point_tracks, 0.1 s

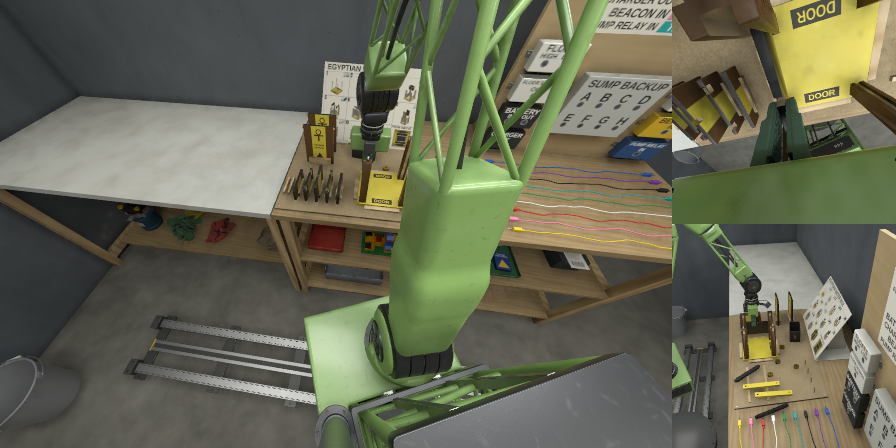R 101 -181 745, 0 60 80, 99 11 -8, 8. Camera 599, 0 -59 -81
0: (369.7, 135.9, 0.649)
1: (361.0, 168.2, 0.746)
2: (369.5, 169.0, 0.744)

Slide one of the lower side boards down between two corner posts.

0: (368.4, 145.3, 0.673)
1: (361.3, 175.4, 0.771)
2: (367.2, 176.0, 0.769)
